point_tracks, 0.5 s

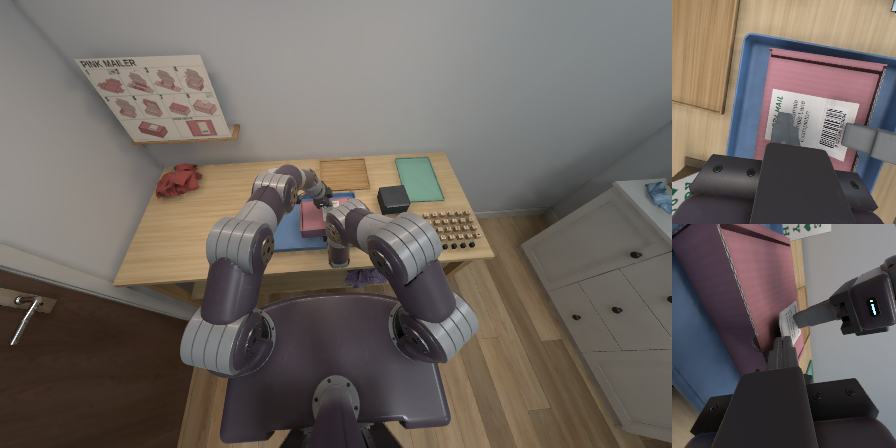R -14 -12 935, -11 -56 82, -4 -82 -57, 0. L -31 -87 979, 32 30 90, 12 93 -35, 0. Base. Camera 1679, 0 -52 -85
0: (334.6, 237.9, 0.836)
1: (331.6, 222.2, 0.941)
2: (331.4, 218.1, 0.929)
10: (317.2, 191.4, 0.872)
11: (328.2, 205.3, 0.976)
12: (327.7, 201.2, 0.983)
base: (0.000, 0.000, 0.000)

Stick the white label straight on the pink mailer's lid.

0: (334.5, 238.0, 0.836)
1: (331.6, 222.2, 0.940)
2: (331.3, 218.2, 0.929)
10: (317.4, 192.3, 0.874)
11: (328.3, 206.0, 0.979)
12: (327.8, 201.9, 0.986)
